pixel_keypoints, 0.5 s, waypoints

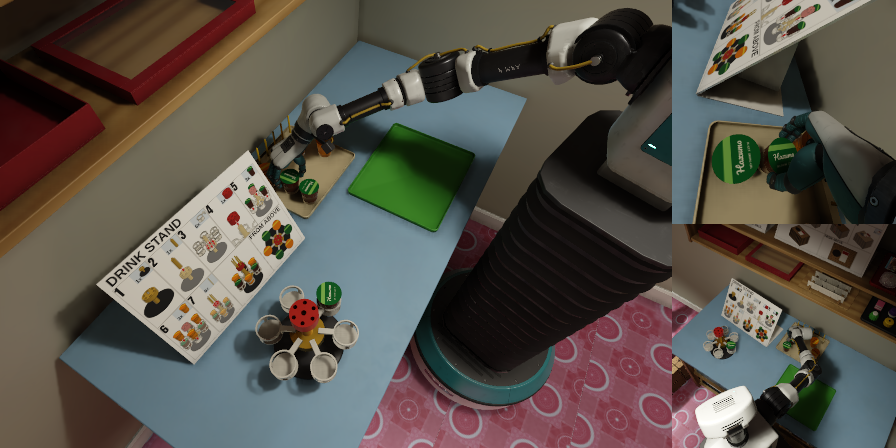R -136 -134 1131, -1 53 85, -89 39 -25, 55, tips 15 11 125, 24 82 126, 6 79 126, -10 40 66, -22 39 59. Base. Camera 1745, 0 -54 -84

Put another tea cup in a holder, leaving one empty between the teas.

R449388501463424500442436502t500500500i500489500m500495499r500500500l500500500 B500500500
